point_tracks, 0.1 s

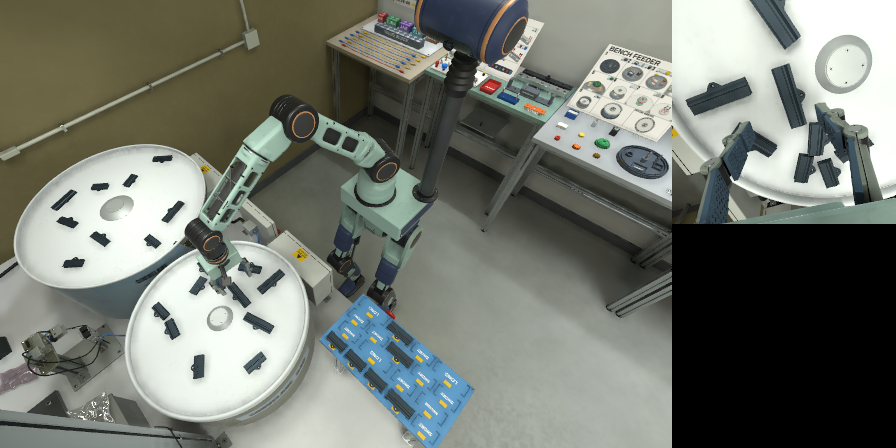R -317 178 1026, 1 54 84, -75 56 -35, 82. Base. Camera 1011, -3 -57 -82
0: (222.5, 263.1, 0.925)
1: (247.6, 270.0, 1.044)
2: (219.6, 290.0, 1.008)
base: (0.000, 0.000, 0.000)

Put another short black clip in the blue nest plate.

0: (207.9, 259.1, 0.936)
1: (235.7, 268.8, 1.051)
2: (205.4, 285.1, 1.021)
